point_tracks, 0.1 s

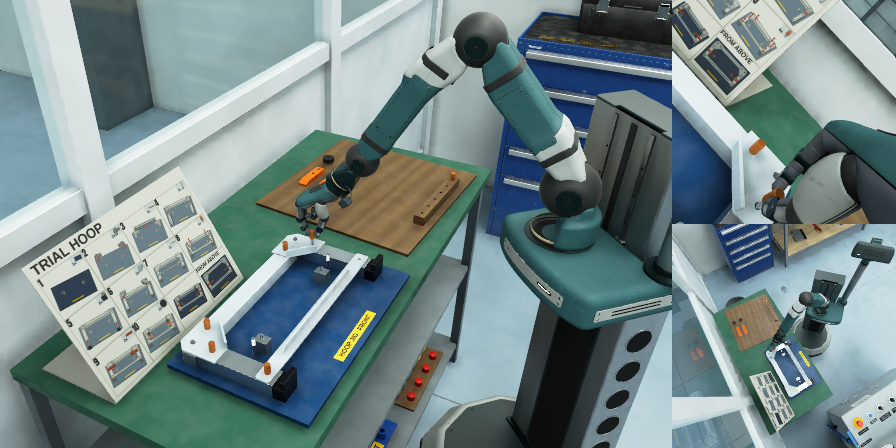R -57 17 1493, -2 83 55, -94 -21 28, 1, tips 15 35 124, 16 58 125, 7 45 63. Base. Camera 1746, 1 -83 -55
0: (310.7, 186.6, 1.426)
1: (315.1, 231.1, 1.490)
2: (306.8, 229.2, 1.496)
3: (0.015, 0.035, 0.124)
4: (0.016, 0.058, 0.125)
5: (0.007, 0.045, 0.063)
base: (0.000, 0.000, 0.000)

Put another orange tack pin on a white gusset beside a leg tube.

0: (310.7, 188.9, 1.430)
1: (314.9, 233.2, 1.493)
2: (307.0, 231.4, 1.499)
3: (0.016, 0.048, 0.120)
4: (0.018, 0.046, 0.120)
5: (0.007, 0.045, 0.062)
